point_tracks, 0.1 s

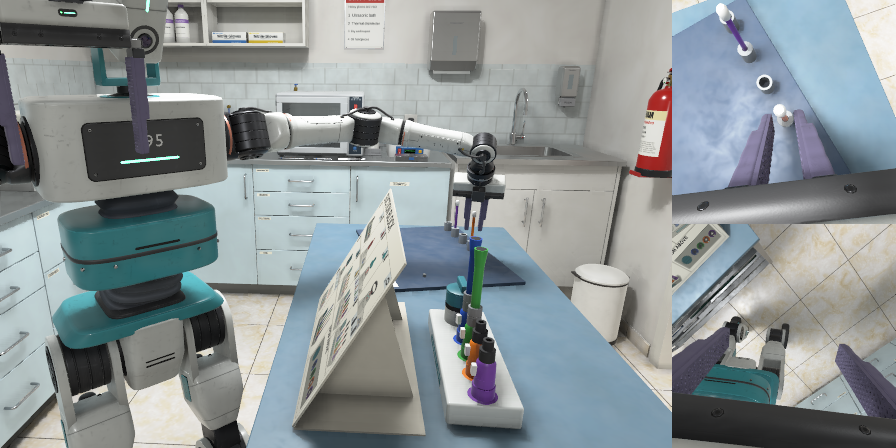R -311 -93 592, -1 95 30, -78 18 -59, 128. L 388 3 1359, 10 73 67, 97 8 -23, 25. Base. Camera 495, 1 -95 -30
0: (66.9, 43.4, 0.556)
1: (143.8, 142.6, 0.636)
2: (11.1, 153.0, 0.548)
10: (476.9, 191.0, 1.278)
11: (480.8, 224.7, 1.354)
12: (464.3, 223.3, 1.365)
base: (0.000, 0.000, 0.000)

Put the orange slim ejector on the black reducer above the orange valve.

10: (476.2, 194.8, 1.288)
11: (480.2, 228.1, 1.363)
12: (463.9, 226.8, 1.374)
